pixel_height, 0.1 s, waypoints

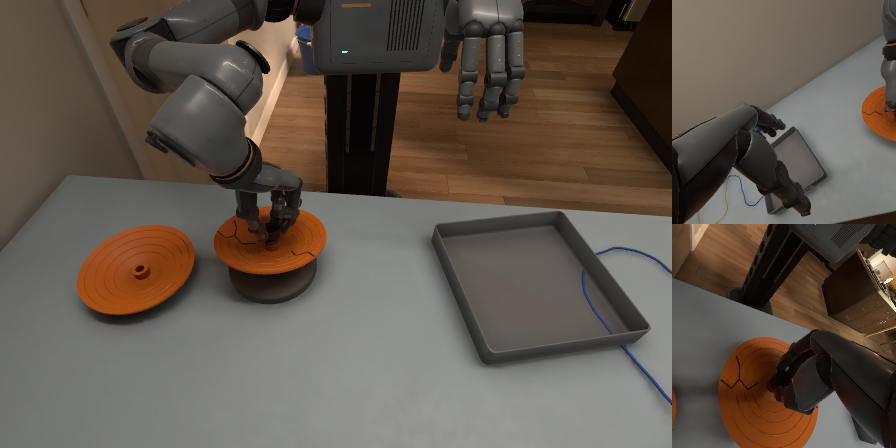R -100 438 404, -3 98 -21, 58 18 79, 19, tips 13 30 122, 25 66 124, 6 66 123, -14 43 57. L 157 242 470, 0 100 0, -9 0 100, 96, tips 17 13 122, 29 -106 123, 6 -107 125, -18 -107 121. Base. Camera 517, 0 73 69, 100 0 0

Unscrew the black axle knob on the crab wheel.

R268227077501482504486t508538481i498478491m500483493r500500500 L458083276 B500500499
